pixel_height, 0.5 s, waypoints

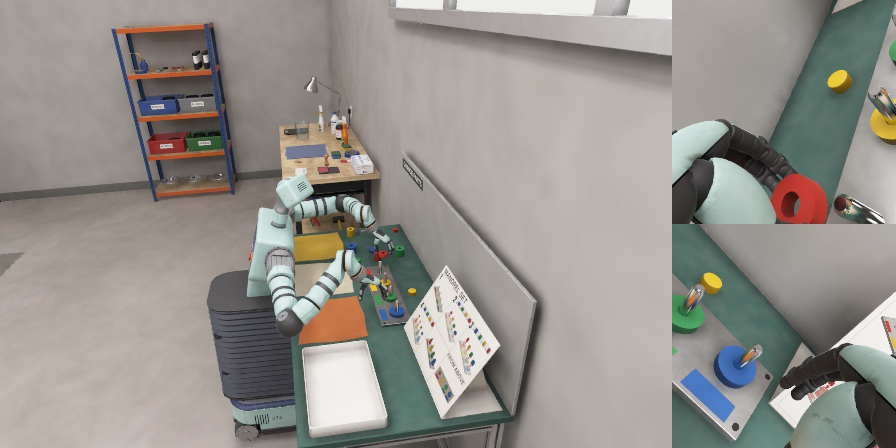R 91 999 1362, 0 100 0, 99 0 11, 74, tips 12 -4 105, 18 82 106, 3 83 105. L 168 1026 1722, 0 100 0, -92 0 40, 35, tips 13 -14 104, 18 -61 105, 3 -62 105. Base. Camera 1131, -2 45 89, 100 4 0

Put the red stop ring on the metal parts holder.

R371296133500501500501t500500500i500499500m500500500 L379254104500503501485t501481496i500511498m501507498 B500500500
